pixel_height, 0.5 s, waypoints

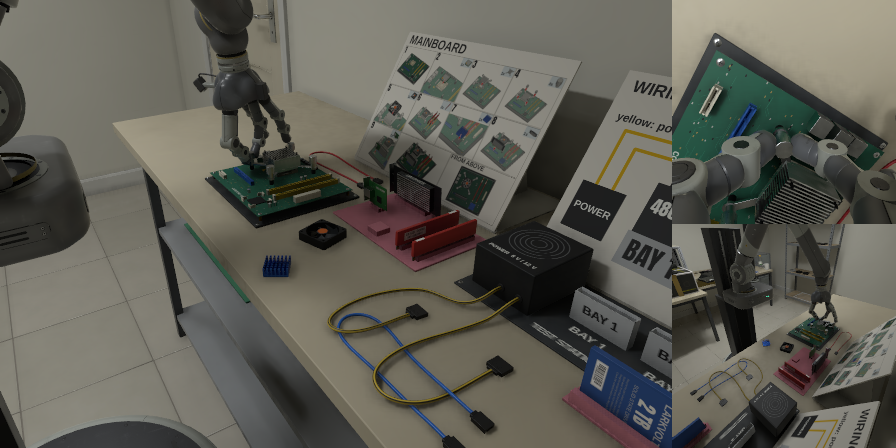R -189 375 1029, 5 99 11, 46 -12 88, 9, tips 0 -18 175, 30 96 176, 0 14 177, -30 94 176. Camera 434, -1 47 88, 100 2 0

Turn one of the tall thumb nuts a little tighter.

R249150060500500500508t500495501i500500500m500505501r500500500
